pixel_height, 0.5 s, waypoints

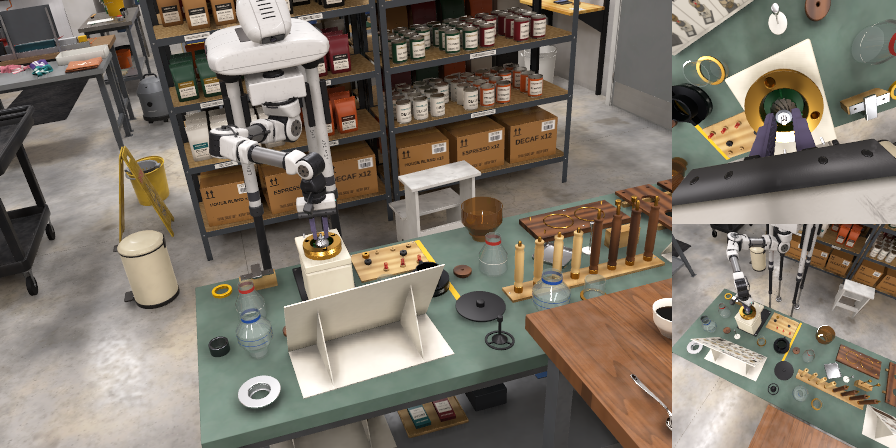R -153 881 1551, 0 100 1, -100 0 -5, 23. Base. Camera 1117, -6 48 88, 99 12 0

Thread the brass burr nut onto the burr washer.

R323216280500498500515 B500500500
